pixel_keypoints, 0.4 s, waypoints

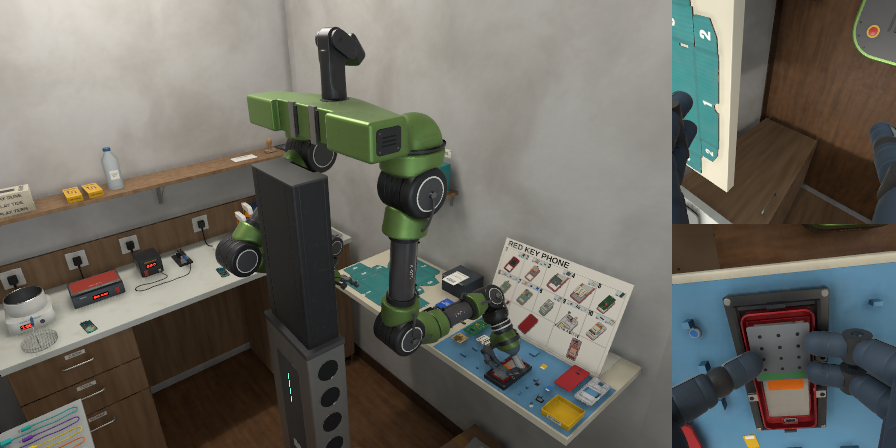R 503 445 1387, 7 91 40, -58 -29 76, 28, tips 0 -23 129, 12 22 131, -12 22 131. L 18 267 1648, 39 67 63, -64 69 -34, 126, tips 0 75 145, 12 -74 147, -12 -74 147. Base. Camera 1931, -6 -91 -41

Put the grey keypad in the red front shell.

R668672501669724505659715497t500502499i500499499m500498499 L491580500491632500517587500 B500500500
